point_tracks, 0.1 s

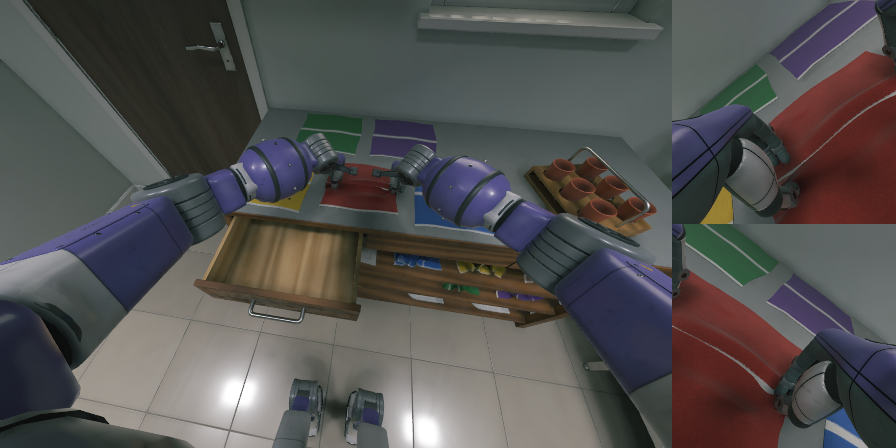R 179 -106 703, 0 55 84, 18 -82 54, 0, tips 15 45 121, 19 57 125, 4 55 124, -12 52 122. L 3 -133 722, 0 55 84, -24 81 -53, 28, tips 16 -32 122, 20 -72 124, 4 -77 124, -13 -78 122. Base. Head 8 56. Camera 1338, 0 -56 -83
0: (401.3, 159.3, 0.602)
1: (391.8, 191.7, 0.697)
2: (392.1, 187.0, 0.708)
3: (0.015, 0.045, 0.121)
4: (0.019, 0.057, 0.125)
5: (0.004, 0.055, 0.124)
6: (-0.012, 0.052, 0.122)
10: (335.7, 151.4, 0.622)
11: (334.0, 187.1, 0.710)
12: (337.5, 176.4, 0.735)
13: (0.016, -0.032, 0.122)
14: (0.020, -0.072, 0.124)
15: (0.004, -0.077, 0.124)
16: (-0.013, -0.078, 0.122)
base: (0.000, 0.000, 0.000)
head: (0.140, 0.978)

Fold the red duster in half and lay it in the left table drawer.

0: (401.2, 159.9, 0.604)
1: (391.8, 192.2, 0.699)
2: (392.1, 187.5, 0.710)
3: (0.019, 0.067, 0.110)
4: (0.020, 0.039, 0.117)
5: (0.005, 0.049, 0.122)
10: (335.3, 152.2, 0.624)
11: (333.6, 187.7, 0.712)
12: (337.1, 177.2, 0.737)
13: (0.015, -0.028, 0.123)
14: (0.020, -0.069, 0.124)
15: (0.004, -0.073, 0.124)
16: (-0.013, -0.069, 0.122)
head: (0.139, 0.976)
